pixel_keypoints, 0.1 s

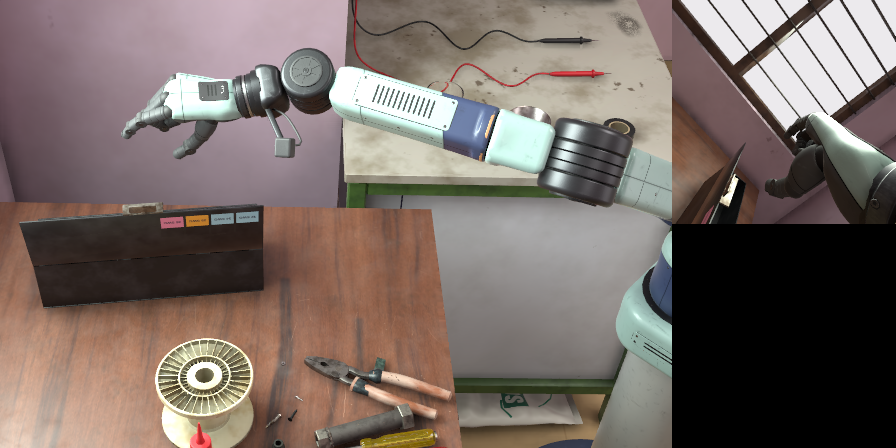R -254 -115 1390, -67 47 57, -73 -28 -62, 47, tips 15 4 124, 15 89 125, 6 44 74, -10 40 66, -21 39 59. Camera 1229, 4 -73 -69

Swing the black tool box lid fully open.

R387287495354375492317350495t500500500i500500500m500500499r500500500l500500500
